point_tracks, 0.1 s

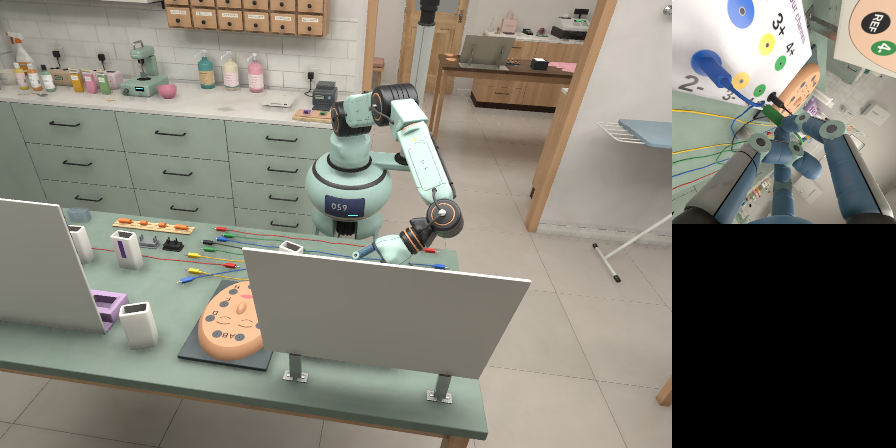R 35 129 957, -81 56 18, -55 -63 -55, 12, tips 0 28 102, 8 1 142, -6 1 142. Base. Camera 755, 4 -84 -54
0: (394.3, 250.6, 0.936)
1: (354.1, 283.0, 0.966)
2: (346.7, 275.2, 0.948)
3: (0.000, 0.028, 0.102)
4: (0.008, 0.001, 0.142)
5: (-0.006, 0.001, 0.142)
base: (0.000, 0.000, 0.000)

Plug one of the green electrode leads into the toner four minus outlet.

0: (391.0, 257.1, 0.938)
1: (349.4, 287.8, 0.964)
2: (343.1, 280.6, 0.948)
3: (0.000, 0.029, 0.102)
4: (-0.003, 0.001, 0.137)
5: (0.006, -0.001, 0.136)
